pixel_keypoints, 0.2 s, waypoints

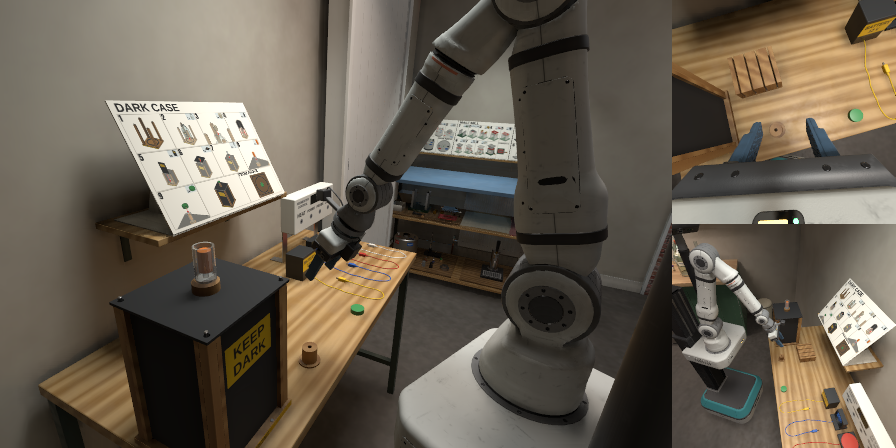R -33 99 771, -43 71 56, 60 -25 76, 58. Base. Camera 586, 4 -94 -34

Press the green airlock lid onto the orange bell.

R518527566485585572508569561 B499500500
